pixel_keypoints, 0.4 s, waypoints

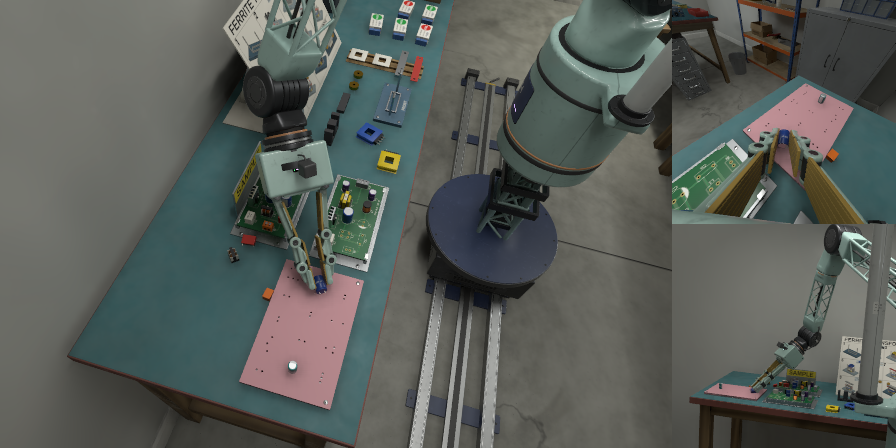R -35 93 816, 20 96 22, -94 25 -22, 20. Base. Camera 772, 7 -55 -84

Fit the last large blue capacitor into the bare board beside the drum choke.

R476466470491555483480559487 B500500500
